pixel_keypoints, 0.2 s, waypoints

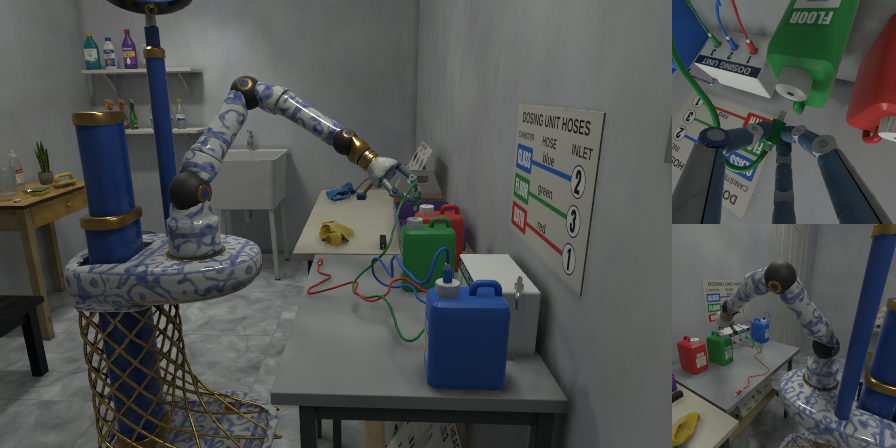R 210 -71 1268, 73 64 -25, 53 -30 79, 6, tips 0 -23 144, 5 1 147, -5 2 147. Base. Camera 529, -2 -96 -27

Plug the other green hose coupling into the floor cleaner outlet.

R543419500573463492581455508t500525487i465481465m535480464 B500500500
